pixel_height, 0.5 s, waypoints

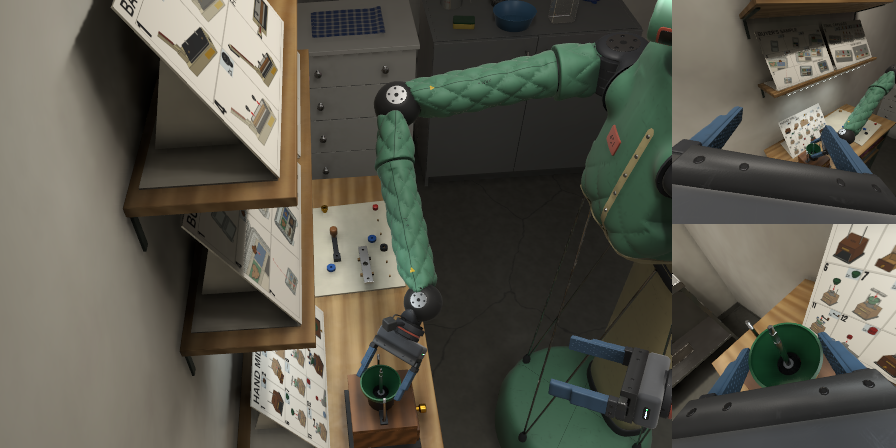R 32 1319 773, -50 56 -66, -79 0 61, 91. L 284 811 496, -87 16 47, 49 35 80, 110. Base. Camera 1495, -4 72 70, 100 5 0

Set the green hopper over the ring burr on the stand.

R379383174500500500517 L568365683500500500500 B500500500
